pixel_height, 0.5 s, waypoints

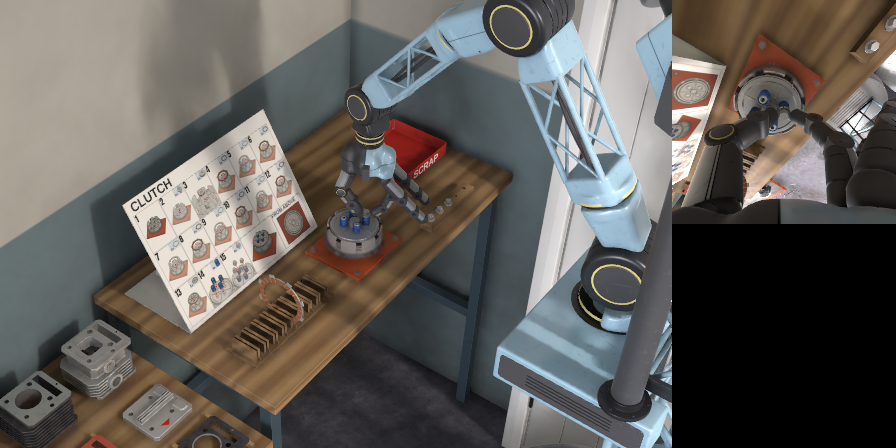R 78 1372 1676, -1 100 0, 99 1 -13, 14, tips 0 -20 176, 30 124 157, 0 18 178, -30 122 159. Base. Camera 1486, 1 65 76, 100 -1 0

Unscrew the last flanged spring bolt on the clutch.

R366206114500499500486t500503499i500500500m500495499r500503498
